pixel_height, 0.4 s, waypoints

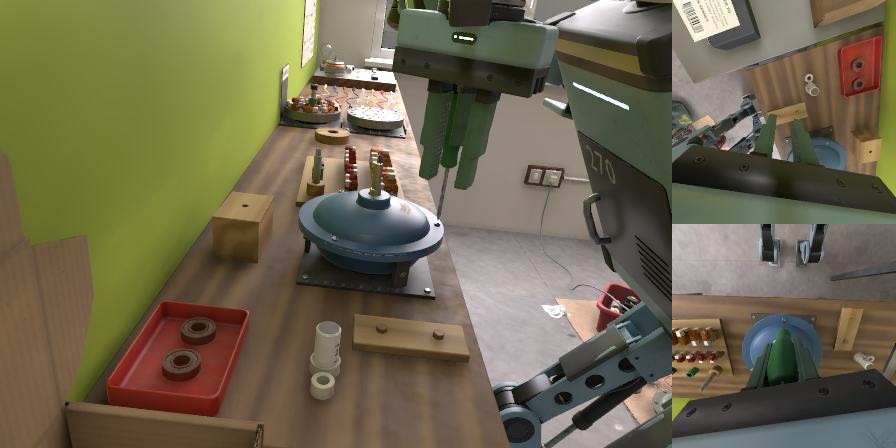R 183 170 714, 1 100 0, 20 -1 -98, 27. L 108 129 416, -1 100 1, -84 -1 55, 22. Base. Camera 387, 4 42 91, 100 -9 0

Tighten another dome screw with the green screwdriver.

R450141204500512500473 L447167258 B500500500
